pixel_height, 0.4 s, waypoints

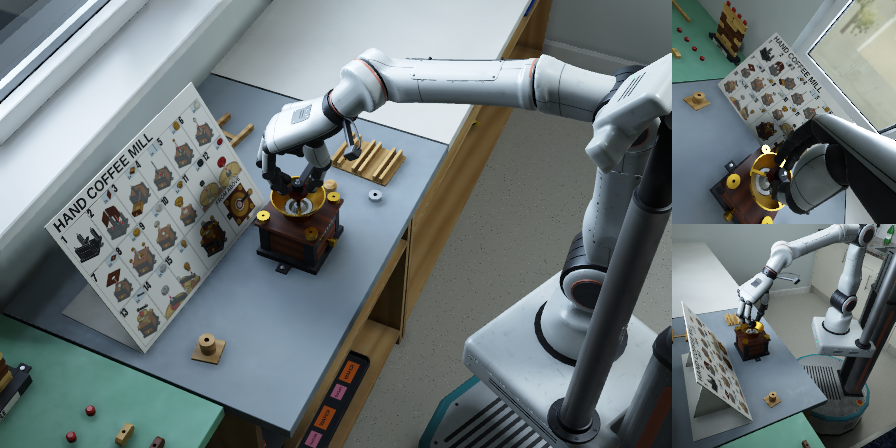R -78 1215 1196, 2 100 8, -99 1 16, 28, tips 21 42 176, 34 91 178, 9 91 178, -14 57 93, -30 56 84. Base. Camera 1389, 0 74 67, 100 1 0

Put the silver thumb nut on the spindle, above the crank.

R296168210500500499499t500500500i500500500m500500500r500500499l500499501 B500500500
